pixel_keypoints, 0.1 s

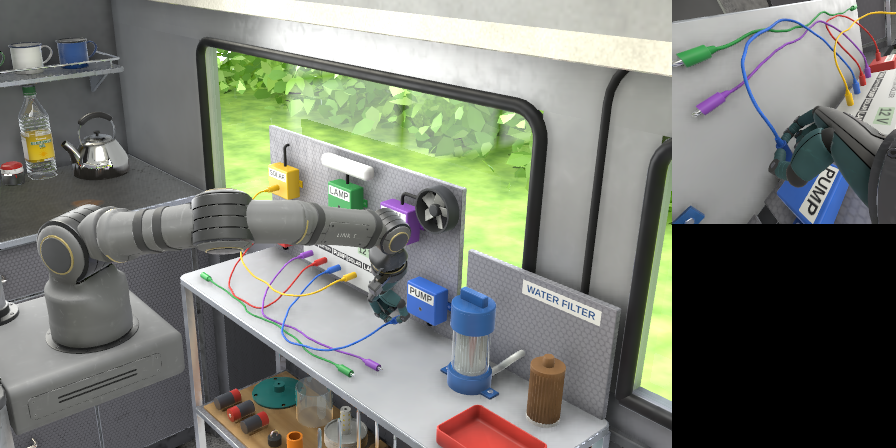R 118 186 1420, 51 83 23, -55 11 83, 2, tips 14 28 89, 16 48 92, 5 37 53. Base. Camera 747, -1 -93 -37

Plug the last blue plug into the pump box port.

R529568502565645504560645500t502506498i501492495m500501499
